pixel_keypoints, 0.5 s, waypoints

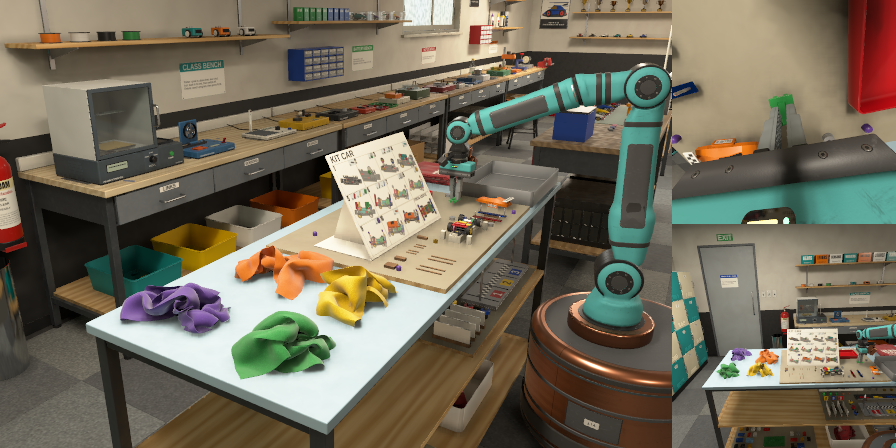R 408 -97 1985, 0 94 33, -83 -18 53, 9. Base. Camera 618, 0 -94 -33

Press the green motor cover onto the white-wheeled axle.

R627399437626454443621454434
